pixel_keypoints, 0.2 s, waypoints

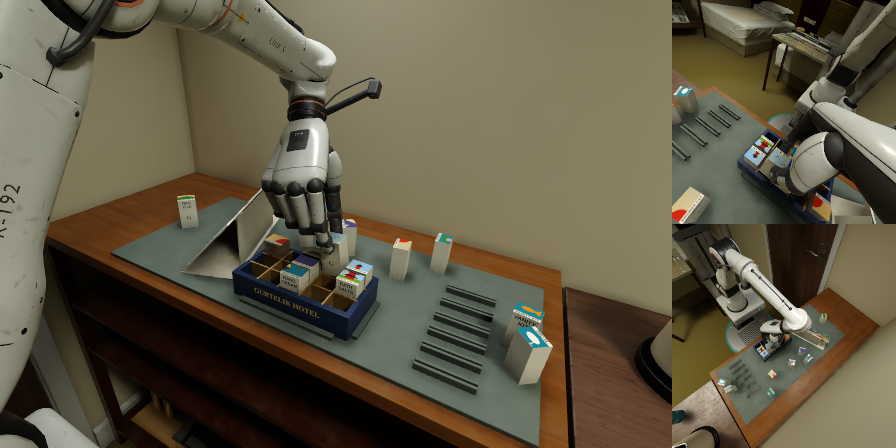R -9 20 614, 23 87 44, -28 49 -83, 13, tips 22 41 177, 22 89 178, 9 62 98, -14 58 87, -30 57 79. Base. Camera 436, 5 -89 -46

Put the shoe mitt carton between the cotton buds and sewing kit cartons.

R476421504495515495491524513t500505499i500495498m500501499r500500498l500501498 B500500500
